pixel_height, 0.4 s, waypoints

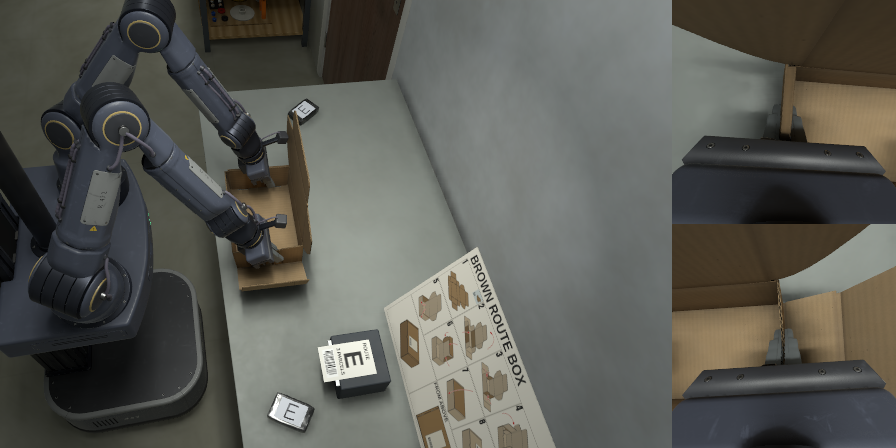R -10 1133 632, 49 87 10, 21 0 -98, 3. L -44 1152 871, 35 93 7, 18 0 -98, 9. Base. Camera 1177, 10 84 54, 99 -12 0

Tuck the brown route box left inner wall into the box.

R277255043500500500502 L269184010500501498504 B500500500
